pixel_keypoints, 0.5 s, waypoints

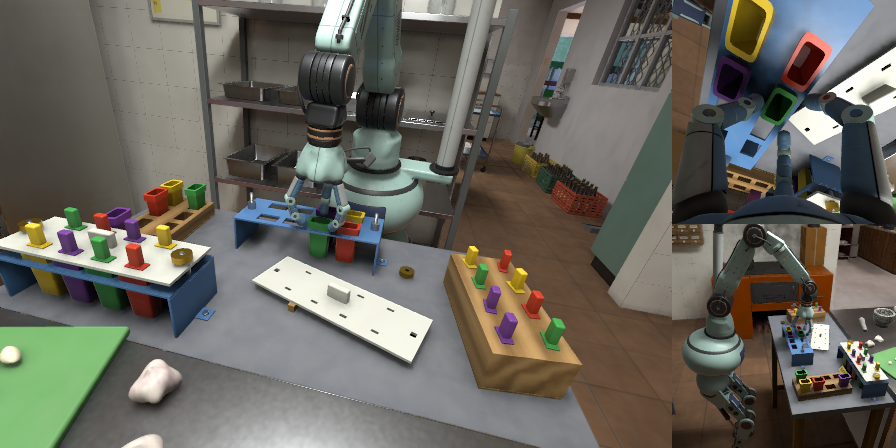R -32 -13 642, -8 86 51, -23 48 -84, 53, tips 0 -34 147, 30 17 147, -30 17 147. Base. Camera 383, 8 -89 -45

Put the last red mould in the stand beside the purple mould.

R453364498463446497440467496t500497500i502501500m498501500 B500500500
